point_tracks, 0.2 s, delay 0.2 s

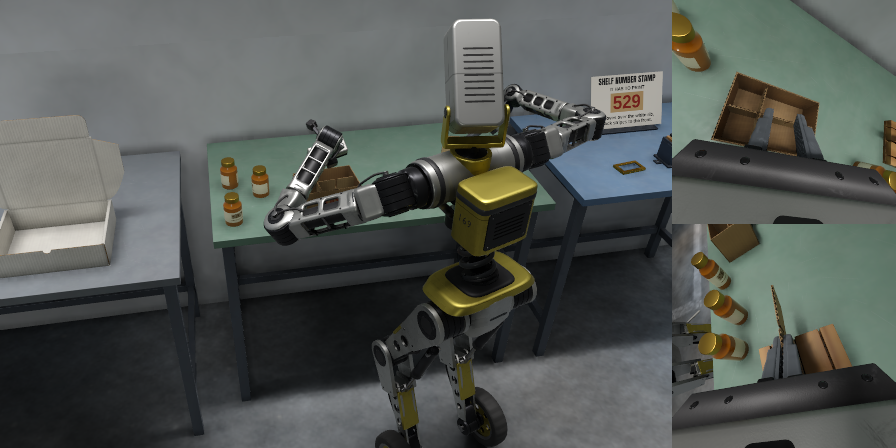R 442 -281 2148, -69 67 30, -10 -48 87, 2. L -31 -193 1959, -6 20 98, 93 -35 13, 30. Base. Camera 1174, 1 -80 -60
0: (493.3, 114.0, 2.112)
1: (467.2, 140.7, 2.138)
2: (465.4, 138.3, 2.157)
10: (326.8, 148.2, 1.841)
11: (332.3, 157.6, 1.962)
12: (317.2, 163.1, 1.955)
base: (0.000, 0.000, 0.000)

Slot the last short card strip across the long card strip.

0: (482.2, 113.4, 2.101)
1: (452.9, 136.3, 2.113)
2: (452.0, 135.6, 2.132)
10: (330.3, 145.3, 1.840)
11: (340.2, 149.8, 1.959)
12: (326.5, 158.6, 1.959)
